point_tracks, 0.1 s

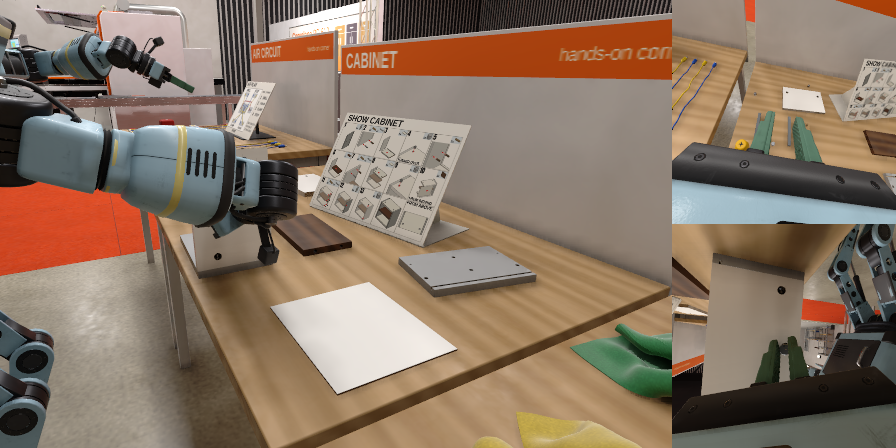R -203 -11 761, -56 16 81, -67 49 -56, 13. L -468 -432 1377, 79 36 50, 40 31 -86, 26. Base. Camera 1139, 1 -94 -33
0: (246.4, 203.2, 0.664)
1: (227.0, 212.4, 0.770)
2: (211.9, 221.3, 0.752)
10: (150.5, 67.2, 1.318)
11: (189.1, 87.7, 1.357)
12: (187.5, 87.1, 1.397)
base: (0.000, 0.000, 0.000)

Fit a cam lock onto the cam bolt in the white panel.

0: (240.7, 240.2, 0.684)
1: (225.7, 241.4, 0.792)
2: (215.4, 245.0, 0.783)
10: (150.5, 67.3, 1.318)
11: (189.1, 87.7, 1.357)
12: (187.5, 87.1, 1.397)
